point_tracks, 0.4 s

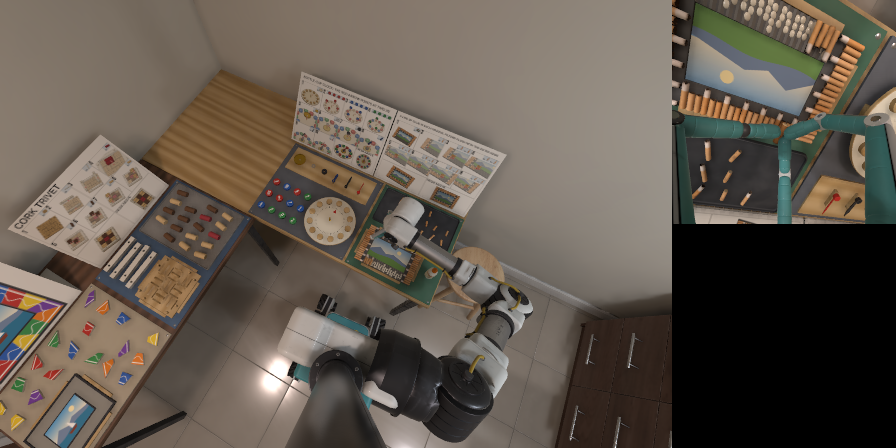R 189 45 1208, -11 27 96, -80 -60 8, 3, tips 0 -11 167, 6 4 168, -5 4 168. Camera 1178, 0 -36 -93
0: (391.2, 226.3, 1.094)
1: (384.9, 236.0, 1.207)
2: (380.1, 232.5, 1.209)
3: (0.000, -0.011, 0.167)
4: (0.006, 0.004, 0.168)
5: (-0.005, 0.004, 0.168)

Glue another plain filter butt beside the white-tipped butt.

0: (382.1, 253.8, 1.077)
1: (372.8, 259.2, 1.191)
2: (368.6, 256.6, 1.190)
3: (0.000, -0.008, 0.165)
4: (0.001, 0.001, 0.164)
5: (-0.001, 0.001, 0.165)
